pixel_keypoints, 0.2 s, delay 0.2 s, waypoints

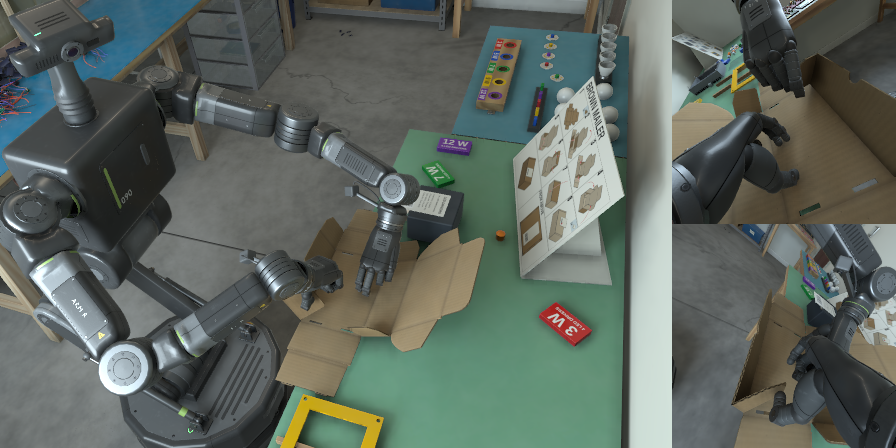R -35 150 1236, 12 67 73, 55 -65 52, 28, tips 15 17 106, 16 77 107, 6 43 74, -10 40 66, -21 39 60. L 74 124 1296, -7 68 73, 34 -67 66, 45, tips 15 -17 124, 24 -77 125, 6 -77 125, -10 -40 66, -21 -39 60. Base. Camera 1825, -9 -70 -70

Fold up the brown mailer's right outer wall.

R467573471469634476487610473t501500500i500500501m500500500r500500500l500500500 L537534509535566511527602509t501502500i500499500m499493504r500500500l501501500 B500500500
